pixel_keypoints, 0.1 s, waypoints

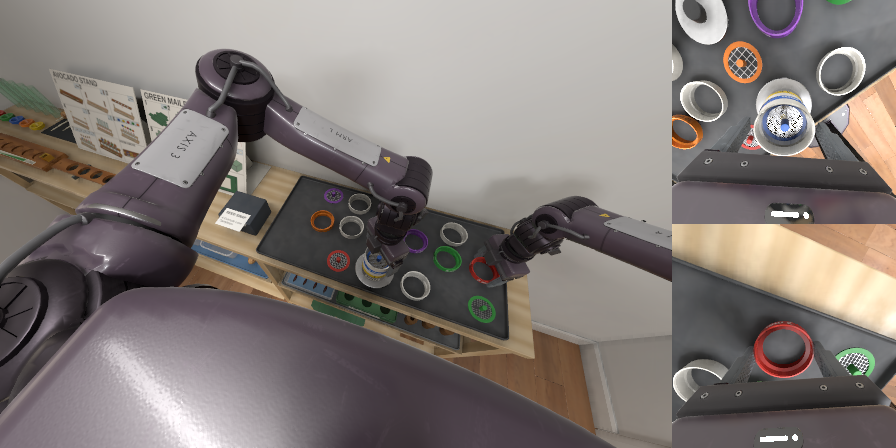R 450 137 676, 0 53 85, 8 84 -53, 80. L 120 87 611, 0 54 84, 42 76 -49, 95. Base. Camera 672, 0 -54 -84

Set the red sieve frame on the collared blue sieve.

R673541499641546496654589503 L551512495554572496532520496 B500500500
